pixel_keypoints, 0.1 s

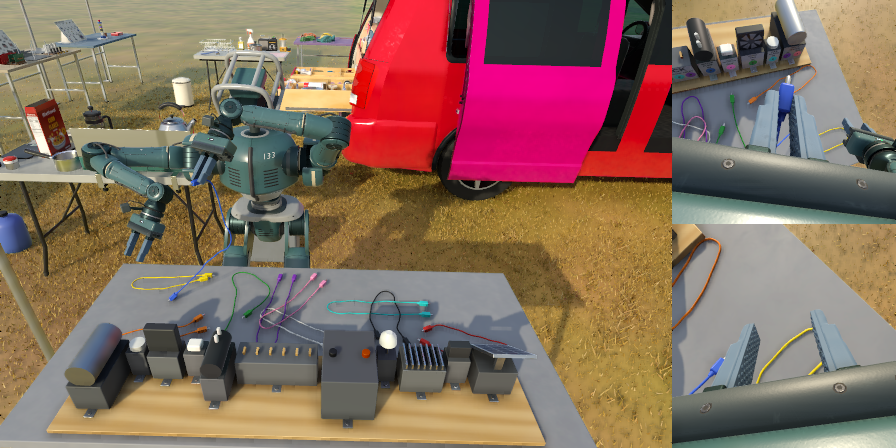R -631 97 1272, -36 93 -7, -85 -29 44, 49. L -367 -122 1088, -37 91 -21, -88 -27 38, 12. Base. Camera 894, 2 -85 -52

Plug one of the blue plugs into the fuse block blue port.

R326494499320555492300537507 L398385528377441531383444535 B500500500
